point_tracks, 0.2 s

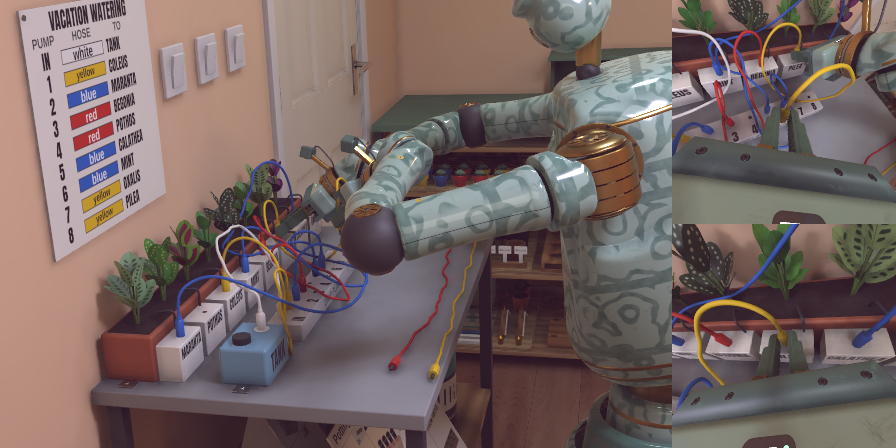R -104 8 1895, -76 60 23, 5 -30 95, 12. L 12 -9 1714, -47 45 76, 75 -25 61, 12. Base. Camera 632, -6 -96 -29
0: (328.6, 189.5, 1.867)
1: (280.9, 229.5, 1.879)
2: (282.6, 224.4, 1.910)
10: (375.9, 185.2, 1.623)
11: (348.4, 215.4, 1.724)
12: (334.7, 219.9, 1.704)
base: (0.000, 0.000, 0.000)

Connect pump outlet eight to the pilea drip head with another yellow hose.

0: (328.0, 195.3, 1.871)
1: (281.4, 235.1, 1.889)
2: (282.5, 231.8, 1.909)
10: (375.3, 185.5, 1.623)
11: (345.4, 216.6, 1.720)
12: (336.9, 219.4, 1.708)
